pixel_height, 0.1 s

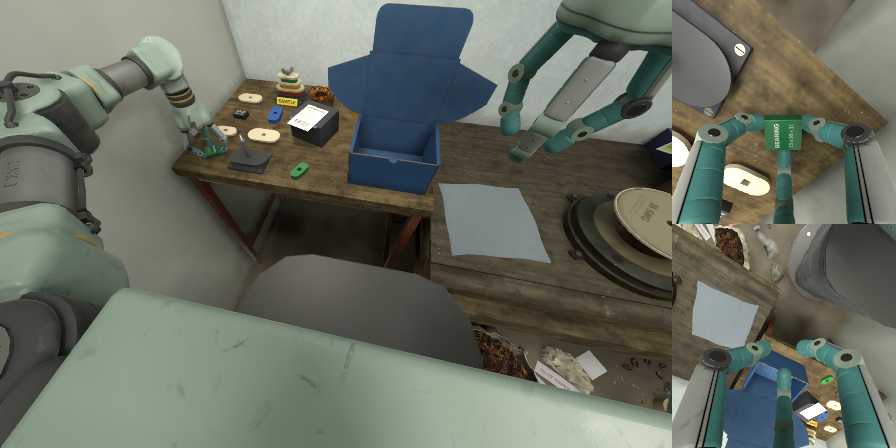R 212 155 209, 0 100 0, -98 0 21, 34, tips 0 -25 146, 22 13 147, -22 13 147. L -387 467 566, 0 100 0, -58 0 -82, 42, tips 0 29 146, 26 -16 146, -24 -13 146. Base. Camera 483, 0 85 53, 100 0 0

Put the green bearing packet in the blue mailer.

R531136328500500500501t500500500i500500500m500500500 L205140050500500500485t500488496i485511494m513507494 B500500500
